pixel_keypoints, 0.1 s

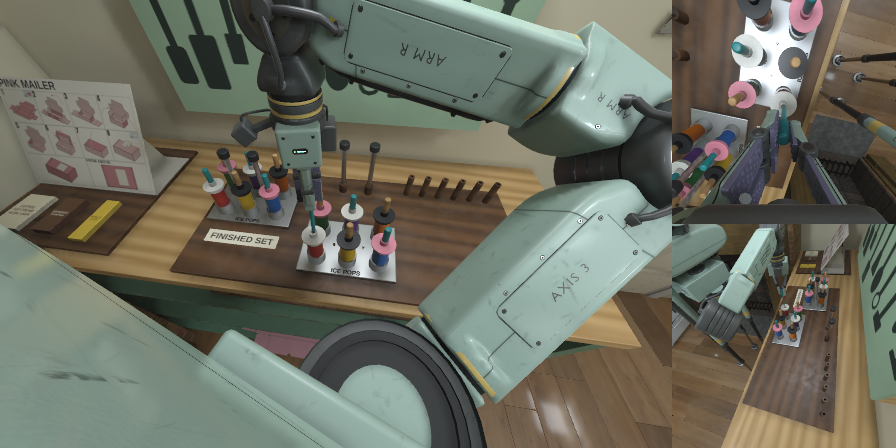R -47 -46 392, 0 62 79, 9 78 -62, 11. Base. Head 26 52. Camera 515, 0 -62 -79

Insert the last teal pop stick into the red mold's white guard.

R464374530472459514473472532
